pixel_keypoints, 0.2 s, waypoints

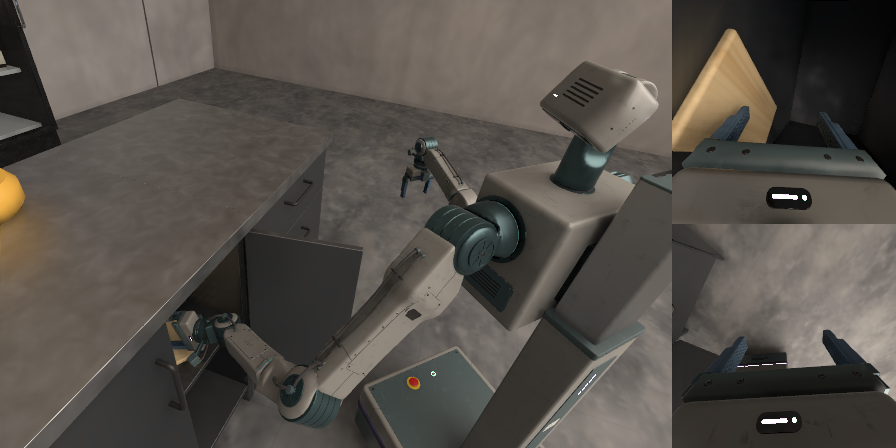R 331 -133 1544, -10 81 58, 89 -19 41, 110. L -486 299 1015, -97 9 21, -20 -82 -54, 98. Camera 951, 10 -81 -58

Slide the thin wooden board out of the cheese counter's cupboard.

R583413500 L379666494331646493351691497
